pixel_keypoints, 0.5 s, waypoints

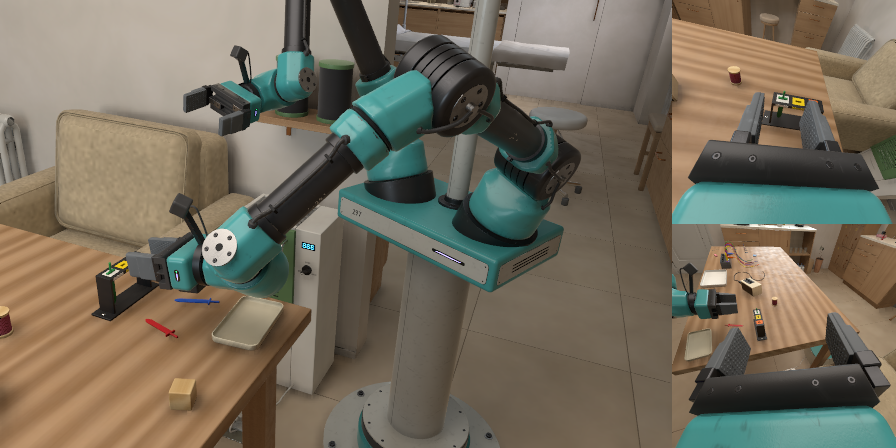R -253 -216 1118, -63 41 -67, -76 -52 40, 94. L -296 51 893, -94 -6 32, 32 -38 87, 46. Camera 561, 6 -90 -42

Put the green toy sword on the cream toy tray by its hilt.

R415311500 L366567512313543511288570512
